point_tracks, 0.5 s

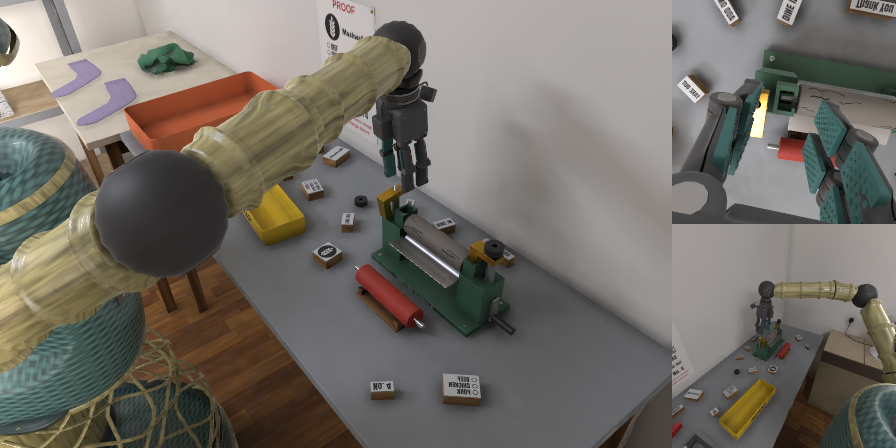R 127 -95 951, 14 74 66, 46 54 -70, 46. Camera 722, -6 -79 -61
0: (400.5, 113.2, 0.872)
1: (394.6, 162.6, 0.975)
2: (414.9, 179.6, 0.928)

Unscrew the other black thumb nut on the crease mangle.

0: (438.0, 130.3, 0.817)
1: (431.2, 179.5, 0.921)
2: (442.8, 204.1, 0.867)
